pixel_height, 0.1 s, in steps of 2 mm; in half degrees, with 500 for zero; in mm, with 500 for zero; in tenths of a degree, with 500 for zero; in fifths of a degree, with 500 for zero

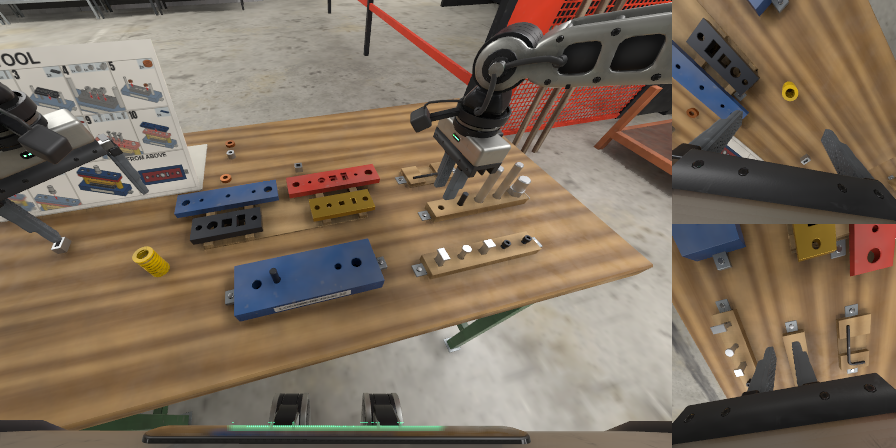R 204 321 338, -1 100 -1, -24 0 97, 24. L -351 273 244, 0 100 0, -64 0 -77, 110. Base. Head 0 52. Camera 1284, 0 79 62, 100 0 0

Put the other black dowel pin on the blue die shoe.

R464180479500500500503 L097206505 B500500500
